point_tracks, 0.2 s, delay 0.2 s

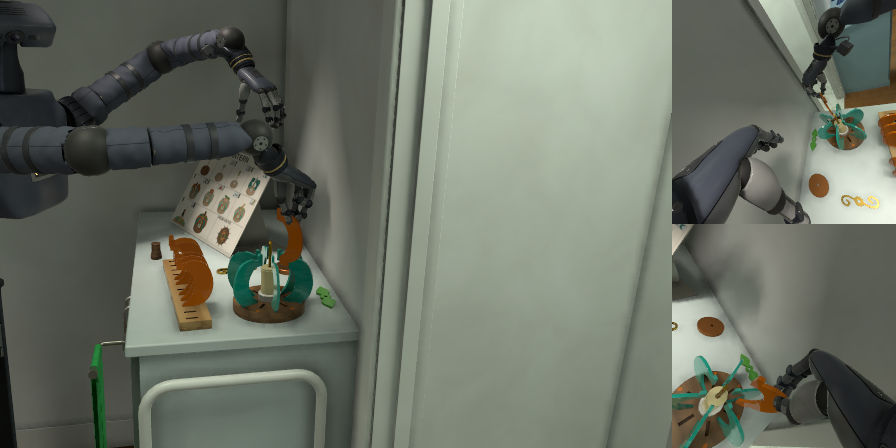R -96 -15 1439, -1 95 31, 74 -21 64, 2, tips 14 37 124, 24 53 126, 6 55 125, -10 43 56, -22 42 51. L -207 -266 1668, -4 96 28, -80 -20 56, 96, tips 15 12 123, 21 -106 124, 4 -106 125, -13 -107 122, -28 -104 102. Base. Camera 1592, 5 -96 -28
0: (290.9, 163.5, 1.401)
1: (287.8, 217.2, 1.432)
2: (295.4, 215.3, 1.446)
3: (0.014, 0.037, 0.124)
4: (0.024, 0.053, 0.126)
5: (0.006, 0.055, 0.125)
6: (-0.010, 0.043, 0.056)
7: (-0.022, 0.042, 0.051)
10: (255.1, 72.2, 1.634)
11: (238.6, 117.4, 1.700)
12: (271.6, 122.4, 1.635)
13: (0.015, 0.012, 0.123)
14: (0.021, -0.106, 0.124)
15: (0.004, -0.106, 0.125)
16: (-0.013, -0.107, 0.122)
17: (-0.028, -0.104, 0.102)
base: (0.000, 0.000, 0.000)

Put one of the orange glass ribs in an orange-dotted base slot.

0: (290.1, 198.3, 1.423)
1: (287.3, 250.4, 1.454)
2: (294.3, 248.4, 1.467)
3: (0.016, 0.049, 0.121)
4: (0.022, 0.046, 0.124)
5: (0.006, 0.050, 0.123)
7: (-0.021, 0.041, 0.051)
10: (255.1, 72.3, 1.634)
11: (238.6, 117.4, 1.701)
12: (271.6, 122.5, 1.636)
